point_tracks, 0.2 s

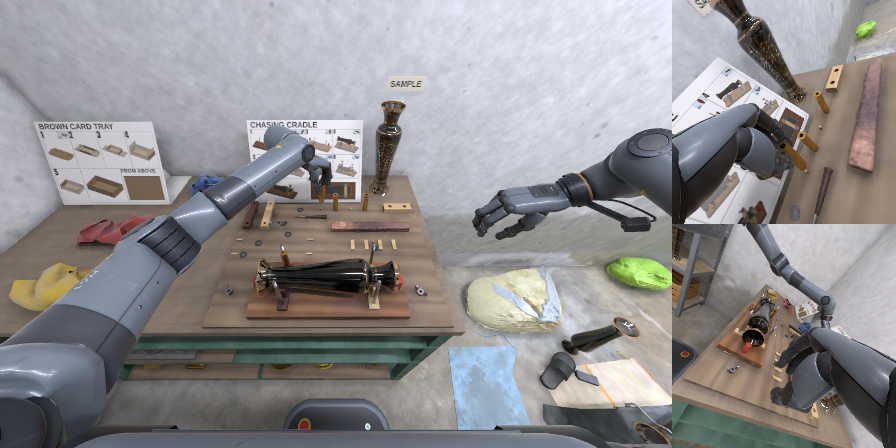R 353 18 506, -23 63 74, -96 -28 -5, 30, tips 16 24 123, 26 71 124, 6 70 125, -13 40 67. L -50 -126 753, 3 69 73, -66 56 -50, 2, tips 16 -37 123, 25 -63 125, 6 -48 122, -13 -42 57. Base. Head 0 47. Camera 601, 0 -68 -73
0: (539.3, 191.8, 0.417)
1: (501.4, 233.9, 0.507)
2: (480.9, 227.6, 0.504)
3: (0.016, 0.024, 0.123)
4: (0.026, 0.071, 0.124)
5: (0.006, 0.070, 0.125)
6: (-0.013, 0.040, 0.067)
10: (317.0, 153.0, 0.666)
11: (317.9, 187.2, 0.748)
12: (322.5, 184.0, 0.759)
13: (0.016, -0.037, 0.123)
14: (0.025, -0.063, 0.125)
15: (0.006, -0.048, 0.122)
16: (-0.013, -0.042, 0.057)
base: (0.000, 0.000, 0.000)
head: (0.001, 0.821)

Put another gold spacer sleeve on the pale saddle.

0: (539.3, 191.9, 0.416)
1: (501.3, 234.0, 0.507)
2: (480.9, 227.8, 0.504)
4: (0.026, 0.071, 0.125)
10: (321.6, 154.5, 0.621)
11: (321.9, 190.4, 0.703)
12: (326.7, 187.7, 0.712)
13: (0.019, -0.055, 0.116)
14: (0.024, -0.046, 0.120)
15: (0.006, -0.047, 0.121)
